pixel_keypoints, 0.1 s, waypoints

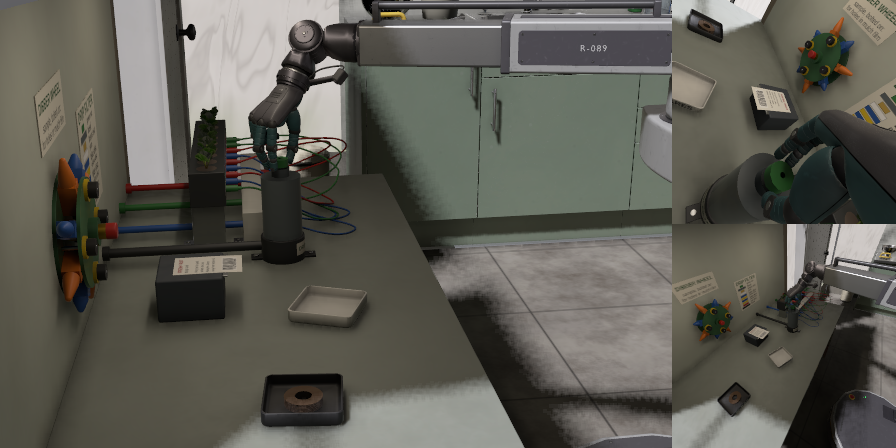R -105 -119 1818, 2 94 34, -63 28 -73, 37, tips 15 21 122, 24 74 123, 7 73 123, -8 31 78, -18 32 70. Camera 1486, -2 -94 -33

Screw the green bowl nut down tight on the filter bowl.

R441307501443398499443406501t500509500i500489500m500492500r500500499l500500500
